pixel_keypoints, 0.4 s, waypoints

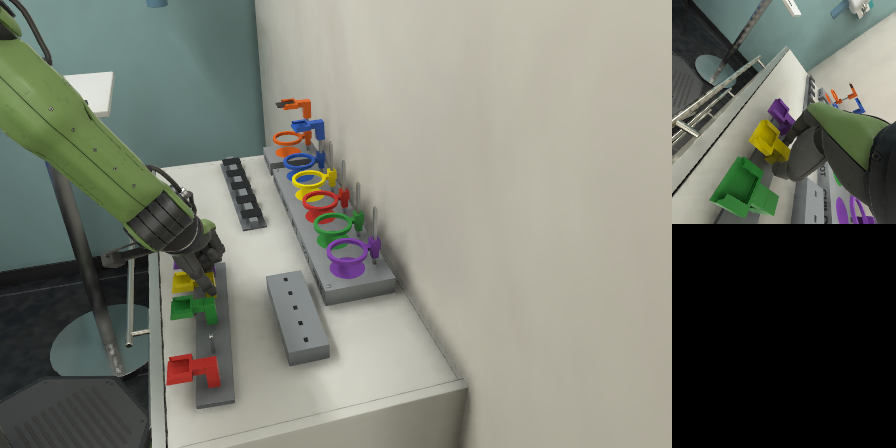R -202 89 892, 29 77 57, -20 -54 82, 12, tips 15 27 124, 16 65 126, 6 44 75, -10 41 66. Base. Camera 602, 0 -84 -54

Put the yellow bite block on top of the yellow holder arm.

R341497501374590505374577497t500506500i500495499m500500499r500499500 B500500500
